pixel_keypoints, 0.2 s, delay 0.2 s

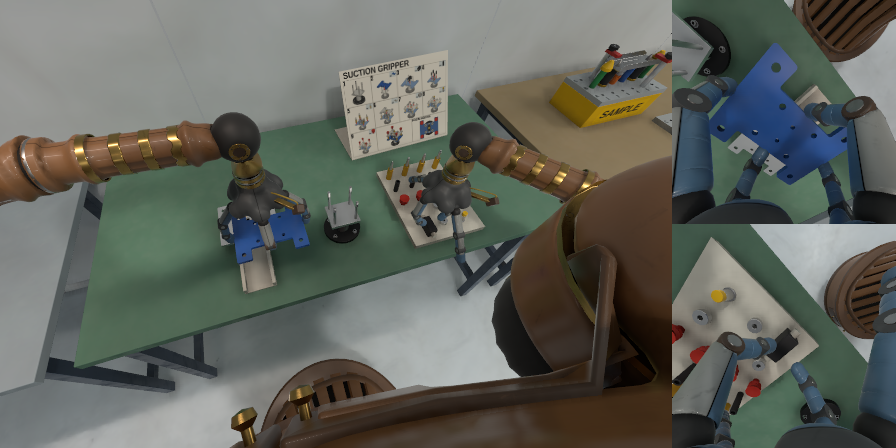R 284 -16 837, 0 56 83, -95 25 -16, 38, tips 0 -29 179, 146 0 158, 0 29 179, -146 0 158. L -172 9 722, 0 56 83, 30 79 -53, 79, tips 0 52 178, 96 1 179, 0 -47 178, -94 2 179. Camera 769, 0 -55 -83

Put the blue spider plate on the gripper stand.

R608451499603488499587494500t500500500i500500500m500500500r500500500 L446406484457478492449440482t500491497i476498502m500518494r524498502
